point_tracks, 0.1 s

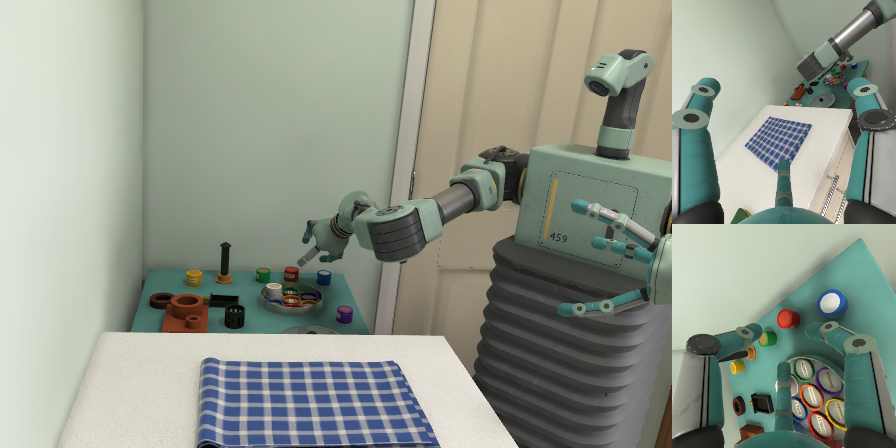R -63 73 1638, -49 43 76, 31 90 -30, 56, tips 0 -36 146, 31 18 147, -31 18 147. L 343 41 901, -80 -17 57, 60 -15 79, 142, tips 0 82 147, 71 -41 147, -71 -41 147. Base. Camera 1455, 9 -95 -29
0: (333.3, 232.2, 1.547)
1: (305.3, 238.3, 1.649)
2: (314.4, 265.8, 1.626)
3: (0.000, -0.036, 0.146)
4: (0.031, 0.018, 0.147)
5: (-0.031, 0.018, 0.147)
10: (678.3, 271.1, 0.832)
11: (598.9, 242.6, 0.965)
12: (564.1, 264.6, 0.837)
13: (0.000, 0.082, 0.147)
14: (0.071, -0.041, 0.147)
15: (-0.071, -0.041, 0.147)
base: (0.000, 0.000, 0.000)

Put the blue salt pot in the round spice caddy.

0: (345.2, 232.8, 1.580)
1: (323.4, 239.2, 1.692)
2: (330.2, 266.1, 1.664)
3: (0.000, -0.036, 0.147)
4: (0.032, 0.018, 0.146)
5: (-0.032, 0.018, 0.146)
10: (678.3, 271.2, 0.832)
11: (598.7, 242.7, 0.964)
12: (564.0, 264.7, 0.837)
